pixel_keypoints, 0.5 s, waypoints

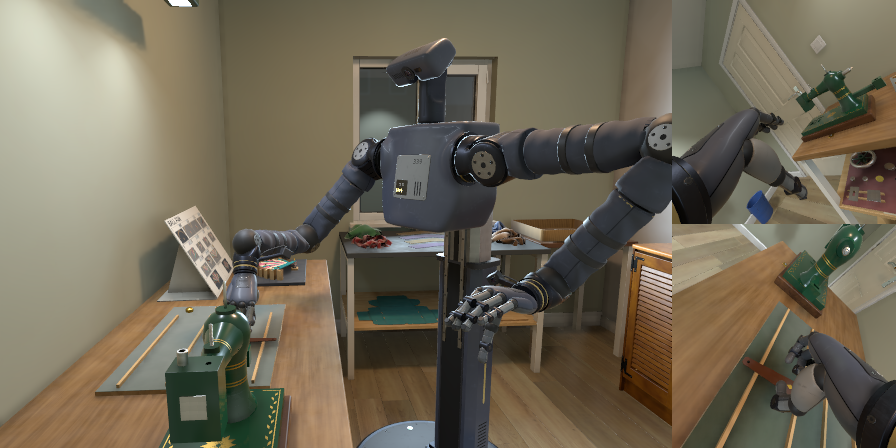R -208 259 1039, 1 98 17, 5 17 -98, 18, tips 17 24 107, 17 70 108, 6 44 74, -9 40 66, -21 39 59. L 225 195 724, -59 75 -28, 58 64 49, 96, tips 15 12 123, 21 -106 124, 4 -106 125, -13 -107 122, -28 -104 102. Base. Camera 459, -1 -99 -16

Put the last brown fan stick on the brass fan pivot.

R413606507416670509414682503t500500500i500500500m500500500r500500500l500500499 L665586500 B500500500
